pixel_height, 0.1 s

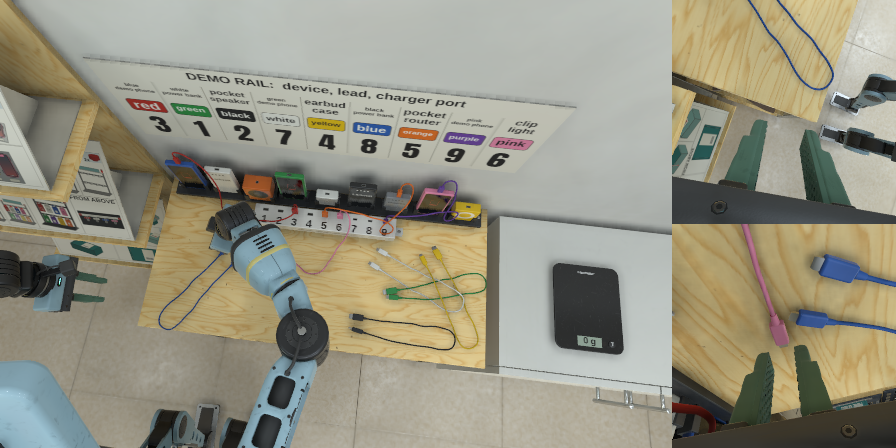R -307 1090 312, -42 90 10, -24 -1 -97, 20. L -533 965 149, 41 91 1, 1 0 -100, 30. Base. Camera 1123, 0 95 30, 100 0 0

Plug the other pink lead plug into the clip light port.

R218236019500500500500 L098289158 B500500500
